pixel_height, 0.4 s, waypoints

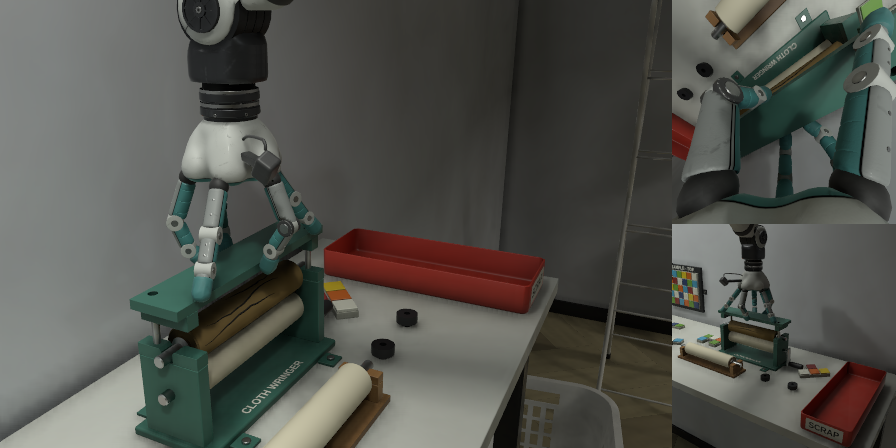R -107 249 642, 0 100 0, -89 0 46, 55, tips 0 -36 146, 105 -35 136, 19 30 146, -19 30 146, -104 -35 137. Camera 409, 0 32 95, 100 0 0

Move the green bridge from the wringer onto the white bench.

R268204215500500499486t500522490i495502504m494482494r506482494l504502503
